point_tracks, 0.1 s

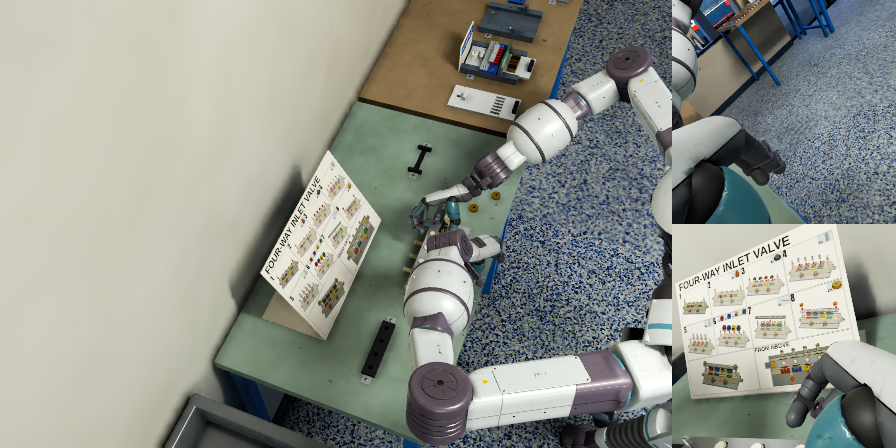R 260 37 2017, -25 97 8, -93 -26 26, 21, tips 25 29 134, 26 86 135, 9 55 83. L 373 126 1889, 7 57 82, -72 60 -36, 119, tips 22 14 152, 34 -130 154, 9 -130 155. Base. Camera 1772, -7 -57 -82
0: (440.1, 194.3, 2.008)
1: (436.1, 238.2, 2.012)
2: (421.8, 234.4, 2.022)
3: (0.025, 0.029, 0.134)
4: (0.026, 0.086, 0.135)
5: (0.009, 0.055, 0.083)
10: (483.2, 246.4, 1.791)
11: (461.1, 288.4, 1.865)
12: (495.8, 255.0, 1.914)
13: (0.022, 0.014, 0.152)
14: (0.034, -0.130, 0.154)
15: (0.009, -0.130, 0.155)
base: (0.000, 0.000, 0.000)

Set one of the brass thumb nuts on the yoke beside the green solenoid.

0: (440.1, 191.3, 1.995)
1: (436.5, 235.5, 2.003)
2: (421.9, 231.6, 2.013)
3: (0.024, 0.029, 0.134)
4: (0.026, 0.087, 0.135)
5: (0.009, 0.055, 0.090)
10: (483.4, 246.4, 1.791)
11: (461.2, 288.4, 1.865)
12: (496.0, 255.0, 1.914)
13: (0.022, 0.013, 0.152)
14: (0.034, -0.129, 0.154)
15: (0.009, -0.130, 0.154)
